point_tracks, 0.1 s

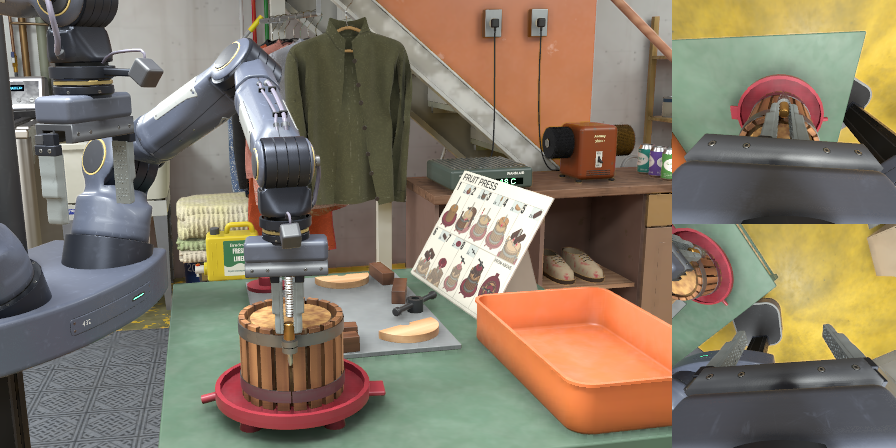R -274 -24 874, 2 98 22, -34 21 -92, 110. L -65 137 1068, 2 98 21, -100 3 -5, 14. Base. Camera 1314, -2 -98 -22
0: (83.6, 93.9, 0.848)
1: (126.4, 191.5, 0.934)
2: (54.3, 212.8, 0.814)
10: (285.0, 237.7, 1.042)
11: (275.5, 322.7, 1.067)
12: (300.1, 321.9, 1.068)
base: (0.000, 0.000, 0.000)

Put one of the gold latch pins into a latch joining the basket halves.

0: (83.5, 94.0, 0.848)
1: (126.2, 191.5, 0.934)
2: (54.2, 212.7, 0.814)
10: (284.9, 239.7, 1.042)
11: (270.7, 324.8, 1.067)
12: (304.7, 323.7, 1.069)
